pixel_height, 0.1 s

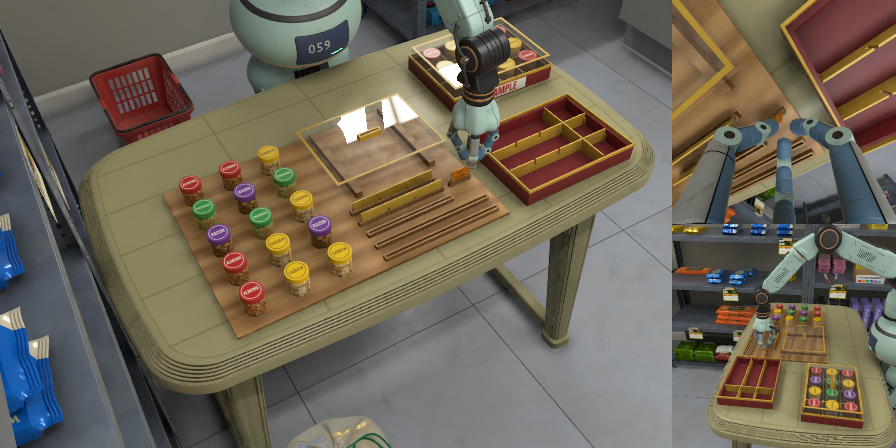R 216 975 1082, 0 100 0, 80 0 -60, 16, tips 0 -16 147, 15 8 147, -14 8 146. Base. Camera 1048, -5 73 68, 100 6 0

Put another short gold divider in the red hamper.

R453163073500482501500i500500500m500500500
